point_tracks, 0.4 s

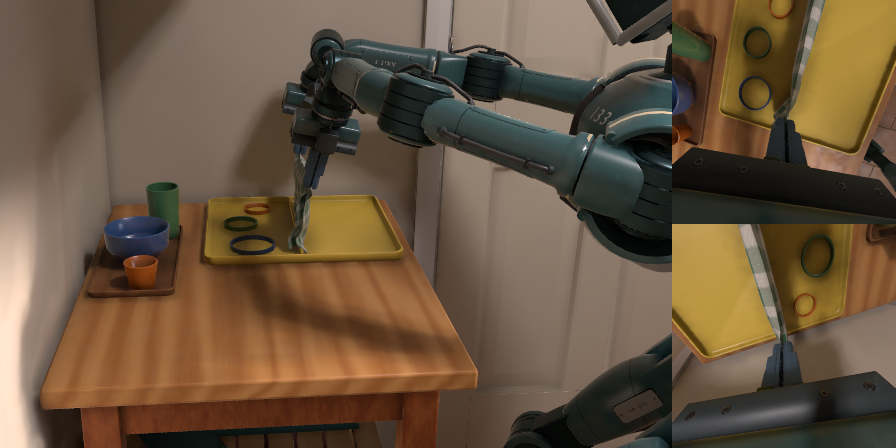R -71 -153 1658, -26 83 49, -96 -18 -21, 2. L -43 -76 1453, -26 83 50, 96 17 22, 2. Base. Camera 1320, 2 -94 -34
0: (314.5, 90.9, 1.599)
1: (304.8, 146.9, 1.660)
2: (294.0, 144.7, 1.656)
10: (327.9, 117.8, 1.394)
11: (316.3, 180.4, 1.456)
12: (304.0, 178.1, 1.451)
base: (0.000, 0.000, 0.000)

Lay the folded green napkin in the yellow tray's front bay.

0: (341.8, 118.6, 1.624)
1: (329.7, 172.5, 1.686)
2: (317.7, 169.6, 1.680)
10: (358.6, 148.7, 1.418)
11: (343.9, 208.7, 1.480)
12: (330.4, 205.8, 1.474)
